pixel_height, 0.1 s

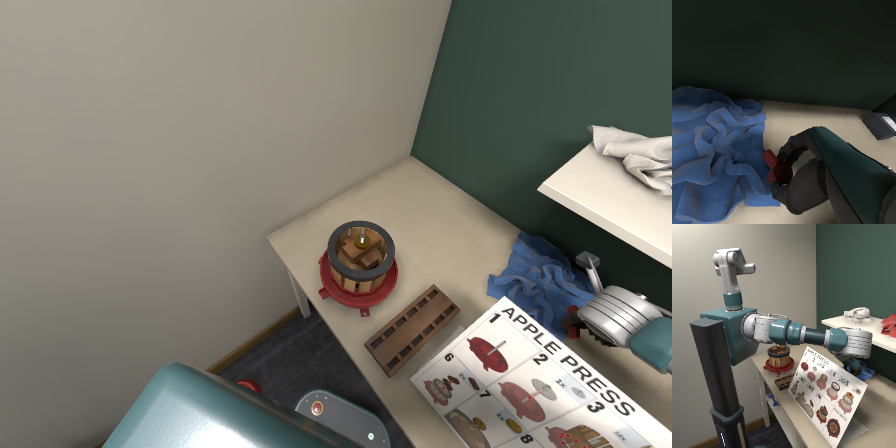R 538 605 178, -3 98 18, 100 3 -1, 22, tips 16 29 124, 24 65 125, 7 67 125, -10 40 59, -21 40 53. Base. Camera 691, 0 80 60, 100 0 0

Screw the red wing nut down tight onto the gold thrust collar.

R556309105498482502485t502524491i498489497m499488495r500501499l500500499 B500500500
